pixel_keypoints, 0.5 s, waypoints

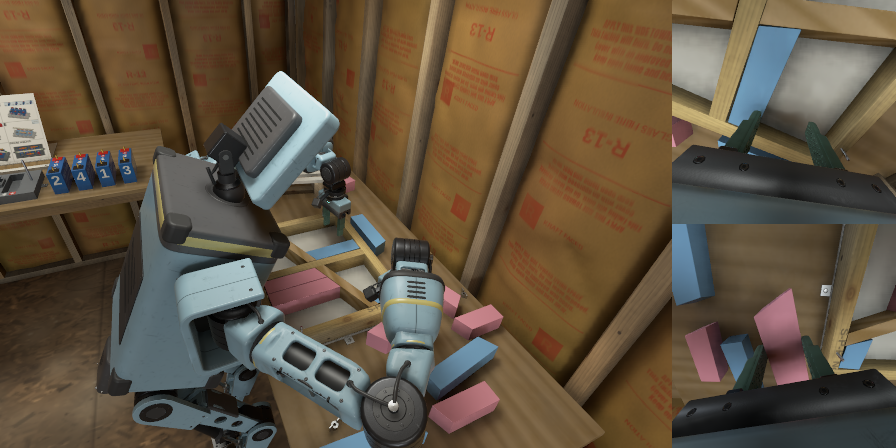R 142 232 883, -4 81 59, -63 -48 61, 49. L -9 8 1244, -4 81 59, -62 -48 62, 63. Base. Camera 843, 4 -81 -59

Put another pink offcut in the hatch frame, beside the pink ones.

R556572536562632548538620519 L504456504493493501512509508 B500500500
